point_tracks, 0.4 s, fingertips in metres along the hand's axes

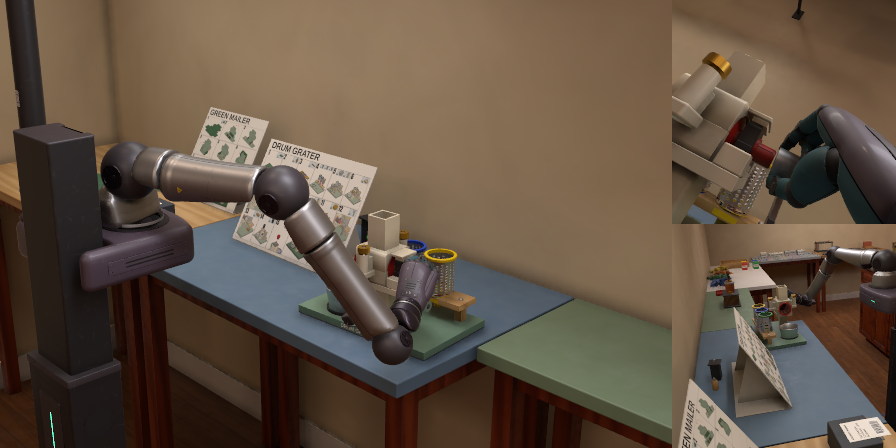R 174 106 1908, 33 -2 94, 12 -99 -6, 18, tips 15 24 124, 15 68 126, 6 46 62, -10 43 56, -22 42 50. Base. Camera 1759, 0 -95 -32
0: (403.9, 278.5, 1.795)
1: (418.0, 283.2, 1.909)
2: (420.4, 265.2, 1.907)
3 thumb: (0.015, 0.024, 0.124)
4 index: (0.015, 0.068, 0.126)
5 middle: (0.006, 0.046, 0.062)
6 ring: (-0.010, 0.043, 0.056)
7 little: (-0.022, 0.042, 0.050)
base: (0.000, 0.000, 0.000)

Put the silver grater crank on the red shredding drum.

0: (403.6, 278.1, 1.797)
1: (418.2, 279.3, 1.911)
2: (419.6, 268.4, 1.909)
3 thumb: (0.017, 0.045, 0.119)
4 index: (0.018, 0.047, 0.119)
